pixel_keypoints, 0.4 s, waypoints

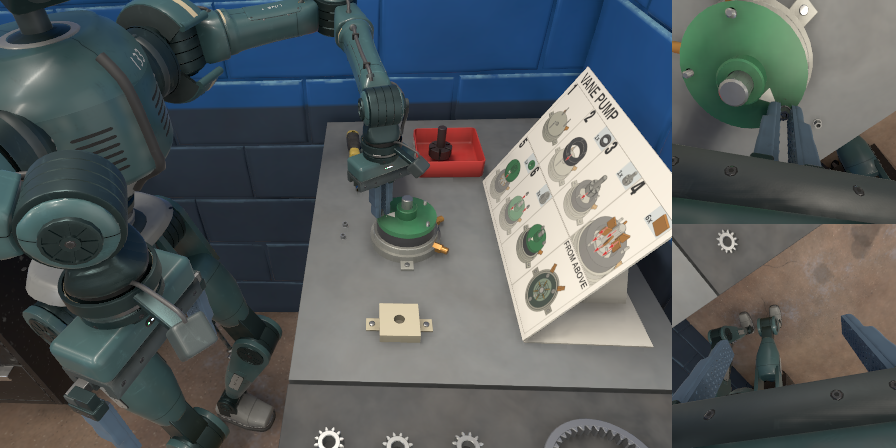R -158 147 440, 6 75 66, -37 63 -69, 110. L 84 -29 876, 5 76 65, -88 35 -33, 9. Base. Camera 636, -6 -75 -66

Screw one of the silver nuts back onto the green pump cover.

R288608500 L544394500534481497553470502 B500500500
